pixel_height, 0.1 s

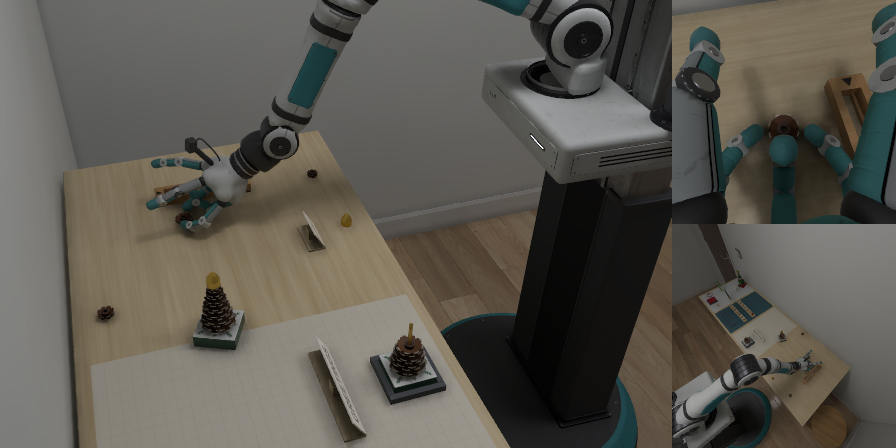R -298 865 1182, -77 63 -8, 45 63 64, 82, tips 0 -94 146, 104 -33 136, 18 25 147, 12 -17 94, -29 -10 146. Base. Camera 891, 0 60 80, 100 0 0

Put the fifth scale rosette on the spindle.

R181212021500500500501t500500500i499500500m500500500r500500500l500500500 B500500500
